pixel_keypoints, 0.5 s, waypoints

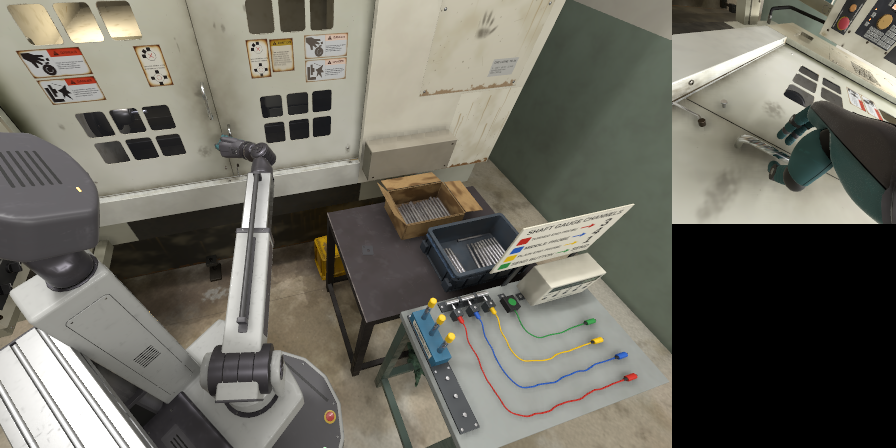R -408 -310 1225, -27 -55 79, -96 19 -20, 35, tips 16 23 121, 24 73 123, 6 73 123, -9 31 78, -18 32 70. Base. Camera 1020, 3 -65 -76

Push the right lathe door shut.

R396410442405389448386393446t499499501i500501500m500500500r500500499l500500501 B500500500
